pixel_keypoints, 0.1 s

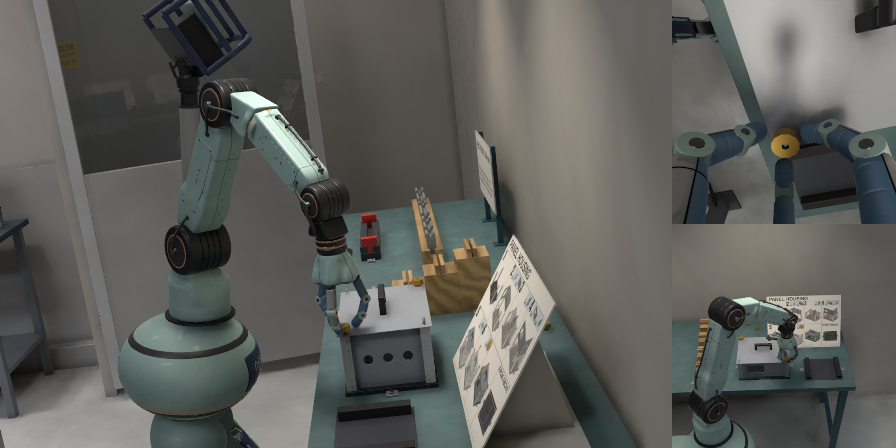R 13 197 1772, 14 96 24, 68 9 -72, 35, tips 0 -26 146, 22 13 147, -22 13 146. Base. Camera 1636, -13 -96 -24

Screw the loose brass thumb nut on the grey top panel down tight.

R497560500491645495520645505t500500499i499500500m500500500 B500500500
